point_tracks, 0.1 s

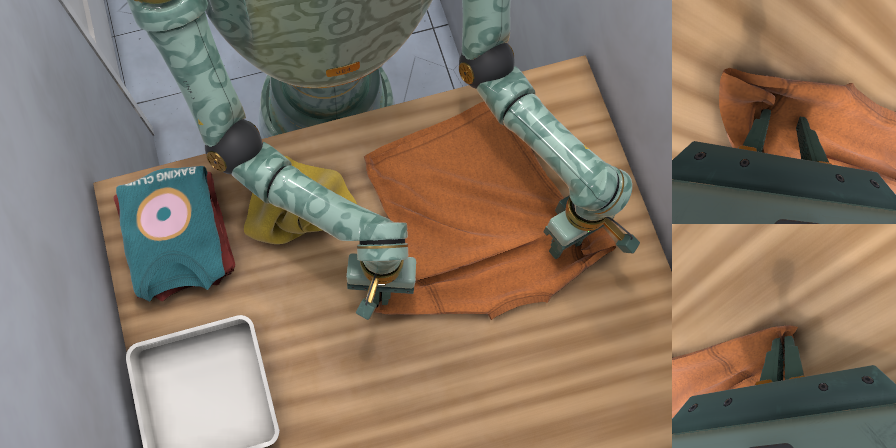R 80 130 1284, 4 50 87, -99 -6 8, 5. L 418 38 1312, 3 45 89, -86 46 -21, 37. Base. Camera 1302, -1 -25 -97
0: (380.6, 266.1, 1.180)
1: (386.7, 296.6, 1.283)
2: (372.8, 295.6, 1.285)
10: (583.5, 213.5, 1.204)
11: (552.5, 251.6, 1.306)
12: (577.7, 236.7, 1.317)
base: (0.000, 0.000, 0.000)

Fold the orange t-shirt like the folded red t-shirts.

0: (372.7, 268.2, 1.180)
1: (379.4, 298.6, 1.283)
2: (364.6, 297.5, 1.285)
10: (591.2, 211.3, 1.208)
11: (560.4, 249.1, 1.309)
12: (584.3, 234.9, 1.321)
